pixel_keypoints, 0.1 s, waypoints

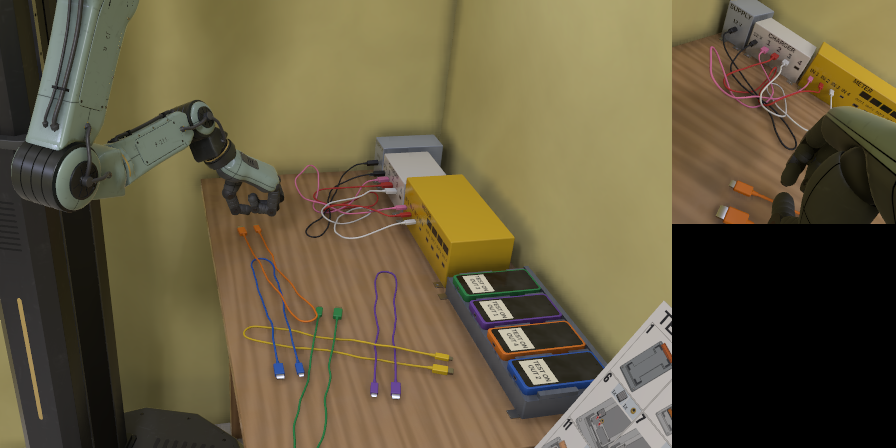R -168 -19 1589, -8 81 58, 97 -6 22, 1, tips 22 41 129, 24 71 131, 8 52 90, -13 48 80. Base. Camera 830, 5 -87 -49

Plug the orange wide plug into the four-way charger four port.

R408431503403505501413504502t500500500i499500500m500500500r500500500 B500500500
